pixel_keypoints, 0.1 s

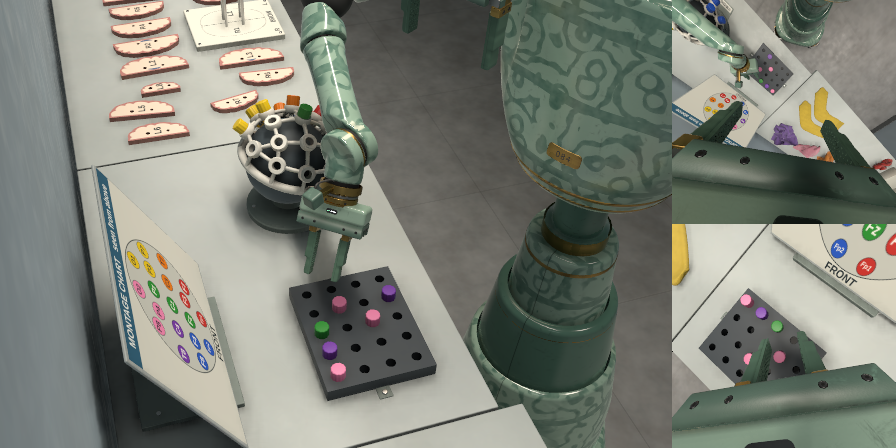R -22 76 1410, -21 95 25, -94 -27 23, 37. L 138 -226 1039, -2 73 69, 74 47 -48, 110. Base. Camera 1959, 2 -73 -69

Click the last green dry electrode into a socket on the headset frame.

R501506495502615496470601497 L623112500 B500500500
